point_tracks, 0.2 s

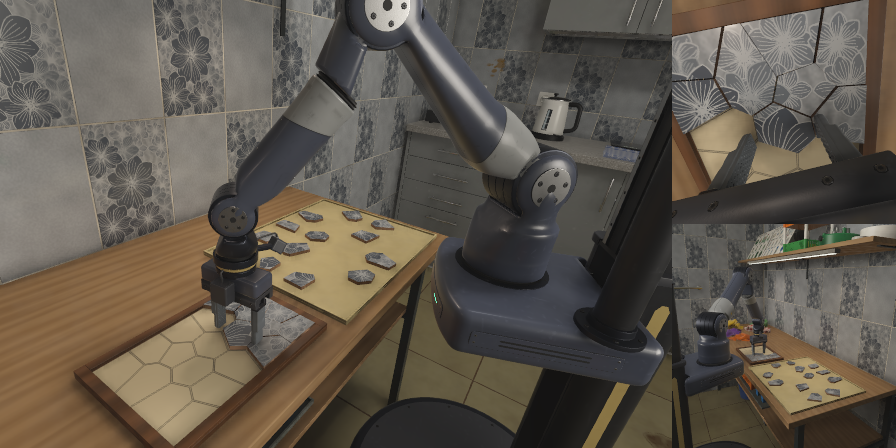R -171 181 655, -8 91 41, 90 25 -36, 69. Base. Camera 479, 8 -91 -41
0: (235.4, 267.5, 0.605)
1: (217.3, 317.5, 0.671)
2: (258.3, 335.4, 0.638)
base: (0.000, 0.000, 0.000)

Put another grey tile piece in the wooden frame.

0: (236.5, 260.9, 0.604)
1: (217.7, 312.1, 0.669)
2: (259.9, 328.7, 0.639)
